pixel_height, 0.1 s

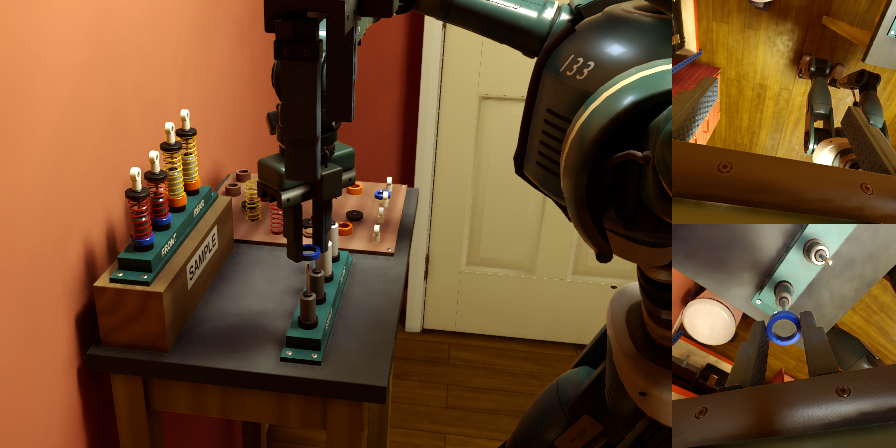R -29 415 809, 0 100 2, 76 -1 65, 29. L -6 159 479, 0 100 0, 19 0 98, 110. Base. Camera 547, 1 43 90, 100 -1 0

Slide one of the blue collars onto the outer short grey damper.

R306252122500500500494 L322129388 B500500500
